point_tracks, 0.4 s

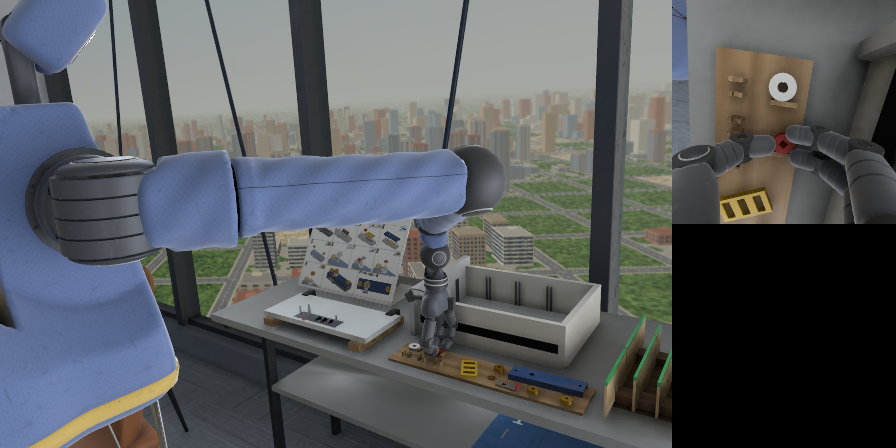R 269 332 1410, 7 97 23, 56 -23 80, 13, tips 0 -22 159, 15 11 160, -15 17 160. Base. Camera 684, -8 -97 -23
0: (435.6, 306.5, 1.383)
1: (434.2, 351.7, 1.397)
2: (439.4, 346.4, 1.424)
3: (0.000, -0.022, 0.159)
4: (0.015, 0.011, 0.160)
5: (-0.015, 0.017, 0.160)
base: (0.000, 0.000, 0.000)

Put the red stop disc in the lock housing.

0: (434.3, 294.3, 1.369)
1: (434.6, 338.0, 1.394)
2: (437.7, 334.6, 1.410)
3: (0.000, -0.016, 0.157)
4: (0.015, 0.008, 0.159)
5: (-0.015, 0.012, 0.158)
base: (0.000, 0.000, -0.001)
